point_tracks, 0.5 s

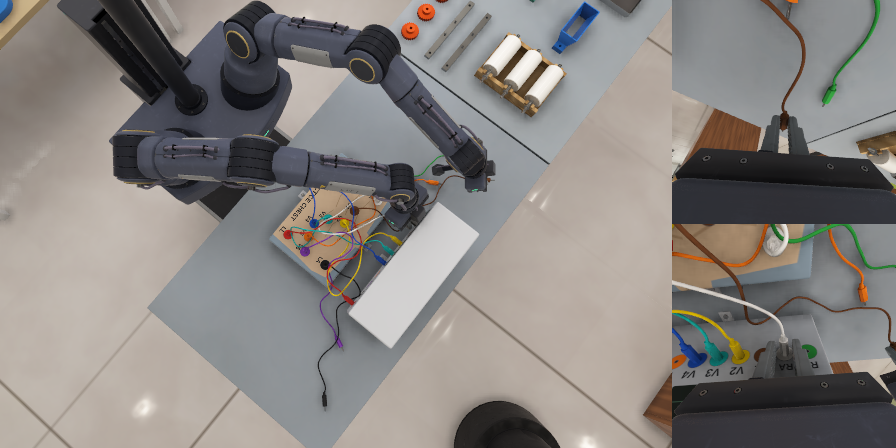R 198 -10 1176, 28 36 89, 63 -77 11, 22. L 405 -124 1236, 48 16 86, 6 -99 15, 11. Base. Camera 2131, -1 -15 -99
0: (404.4, 201.0, 1.068)
1: (405.8, 225.5, 1.173)
2: (415.7, 213.2, 1.178)
10: (473.1, 165.8, 1.133)
11: (482.7, 172.2, 1.239)
12: (482.6, 183.1, 1.234)
base: (0.000, 0.000, 0.000)

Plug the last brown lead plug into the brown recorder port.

0: (390.7, 203.9, 1.018)
1: (393.5, 230.5, 1.121)
2: (404.6, 218.2, 1.126)
10: (435.1, 160.0, 1.074)
11: (448.9, 174.5, 1.176)
12: (446.9, 181.7, 1.173)
